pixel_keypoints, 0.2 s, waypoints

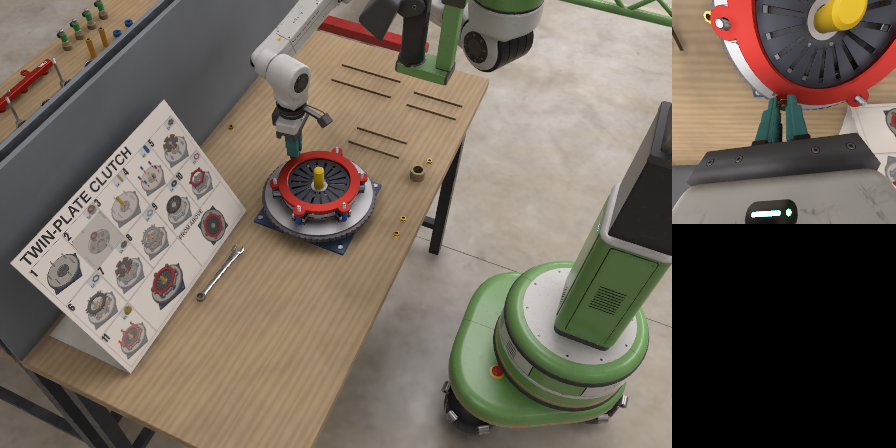R -102 -184 1595, 0 62 79, -30 75 -59, 12. Base. Camera 1250, 0 -62 -79

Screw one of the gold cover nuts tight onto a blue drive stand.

R455332500461384497455389503 B500500500
